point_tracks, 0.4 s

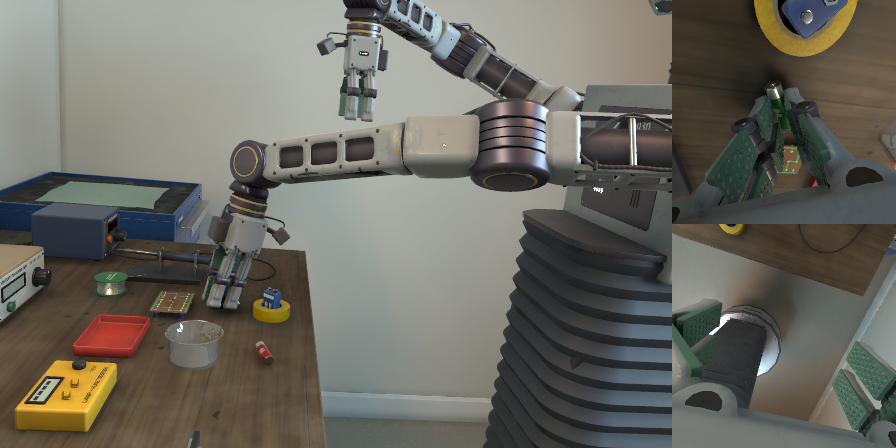R 36 -202 1066, -9 97 23, -8 -24 97, 112. L -195 121 947, -30 95 11, 51 26 -82, 13. Camera 389, 10 -97 -23
0: (360.2, 52.4, 1.038)
1: (357.9, 119.7, 1.002)
2: (349.9, 115.7, 1.130)
10: (240.1, 227.3, 0.934)
11: (223.7, 297.6, 0.934)
12: (217.1, 290.6, 0.961)

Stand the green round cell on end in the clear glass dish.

0: (360.6, 52.2, 1.037)
1: (358.2, 119.6, 1.001)
2: (350.1, 115.5, 1.129)
10: (235.9, 234.0, 0.876)
11: (219.7, 308.4, 0.879)
12: (213.2, 304.0, 0.893)
